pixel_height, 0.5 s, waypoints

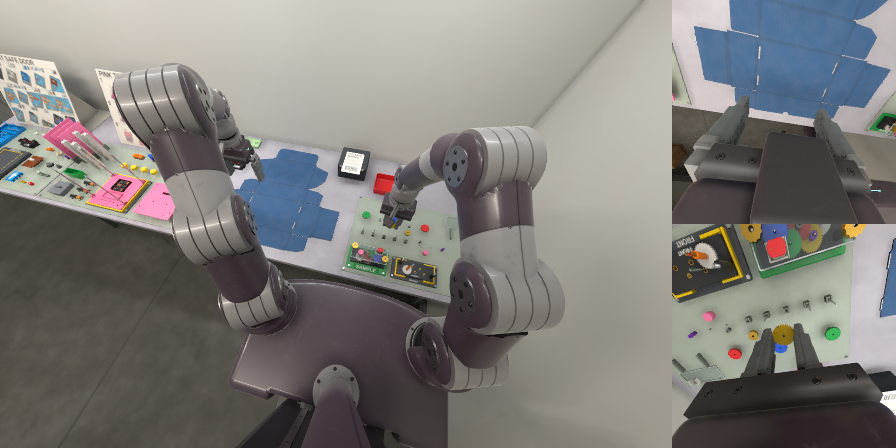R 186 653 377, 0 100 0, -95 0 32, 29. L -288 541 494, 0 100 0, 97 0 -24, 94. Base. Camera 753, 0 87 50, 100 0 0

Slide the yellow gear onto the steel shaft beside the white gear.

R406242100499577499471 L245172212500500500500 B500500500
